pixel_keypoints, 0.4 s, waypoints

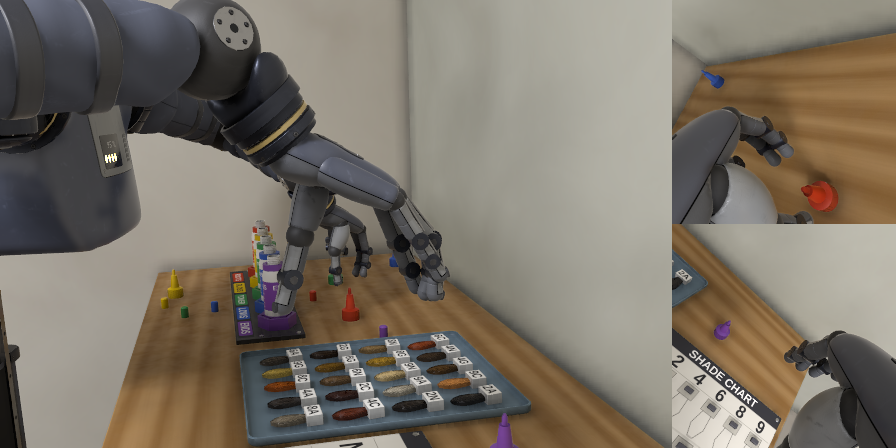R 15 54 575, 5 98 18, 95 -10 29, 96, tips 15 -12 123, 21 106 124, 4 106 125, -13 107 122, -28 104 102. L 23 88 1248, 4 98 18, -59 17 -79, 51, tips 15 -14 125, 23 -80 126, 6 -80 126, -10 -40 66, -21 -39 60. Base. Camera 395, -5 -98 -18

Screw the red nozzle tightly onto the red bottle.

R510380500 L510517508504621512522609503t500493500i500508500m500509500r500500500l501500500 B500500500
